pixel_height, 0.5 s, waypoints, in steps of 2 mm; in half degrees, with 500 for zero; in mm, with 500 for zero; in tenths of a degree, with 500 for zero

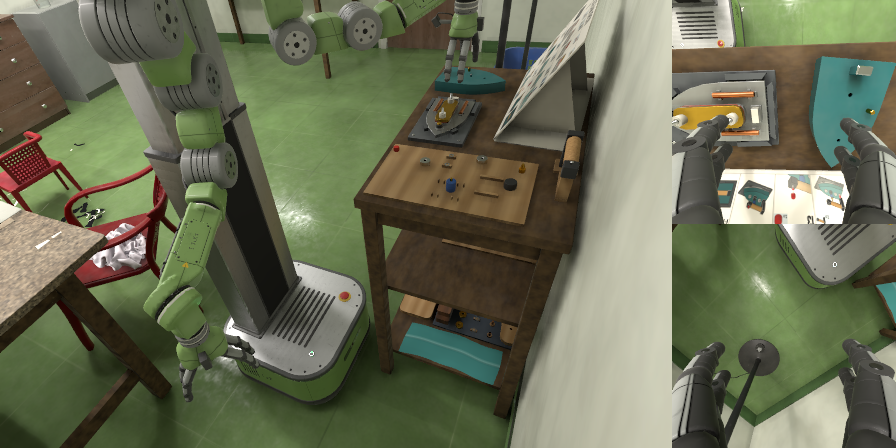R -359 793 432, 0 100 0, 90 0 44, 126, tips 18 -74 147, 18 74 147, -18 74 147, -18 -74 147. L 296 514 1176, 0 100 0, 50 0 87, 125, tips 18 71 146, 18 -70 147, -18 -70 147, -18 70 147. Base. Camera 1483, -9 67 73, 99 14 0

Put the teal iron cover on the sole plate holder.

R220372345500500500500t500500500i500500500m500500500r500500500 L463065463500506500499t500500500i500500500m500500500r500500500 B500500500
